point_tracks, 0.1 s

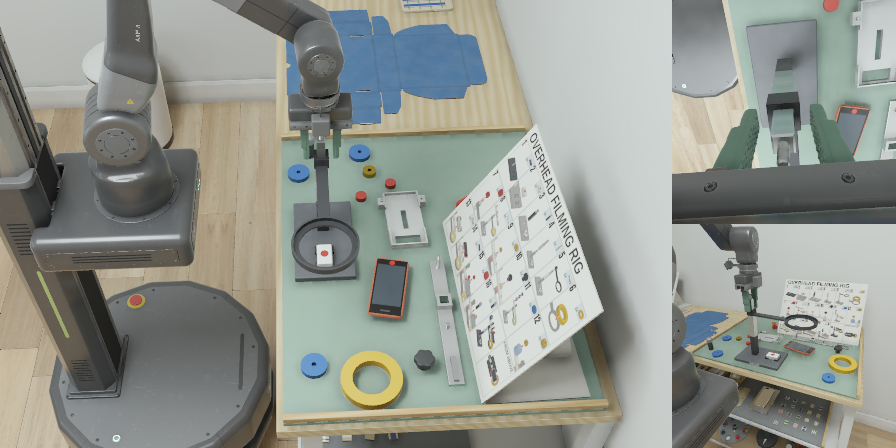R -28 -135 1513, 0 65 76, 100 -4 3, 44. Base. Camera 1285, -1 -66 -75
0: (319.0, 100.1, 1.422)
1: (302.8, 150.5, 1.512)
2: (337.2, 149.3, 1.514)
base: (0.000, 0.000, 0.000)

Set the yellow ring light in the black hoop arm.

0: (318.7, 87.7, 1.402)
1: (302.3, 139.5, 1.492)
2: (337.1, 138.4, 1.494)
